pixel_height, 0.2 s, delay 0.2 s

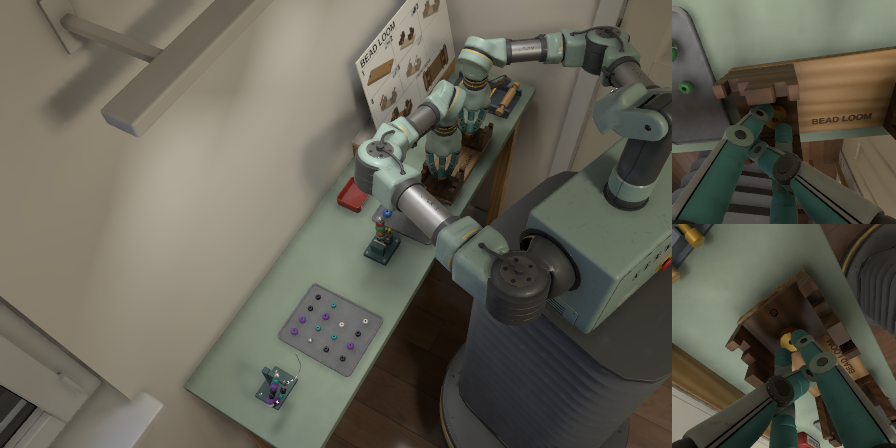R 226 1242 1123, -1 100 0, -16 0 -99, 29, tips 0 34 129, 10 11 155, -16 8 156. L 138 1243 983, 0 100 0, 15 0 99, 30, tips 0 -34 130, 14 -13 155, -14 -9 155. Base. Camera 1309, -9 83 55, 99 11 0

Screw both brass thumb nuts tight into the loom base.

R471123074499570500506t500500500i504507501m500501500 L444166072499570500503t500500500i495502499m494492502 B500500500
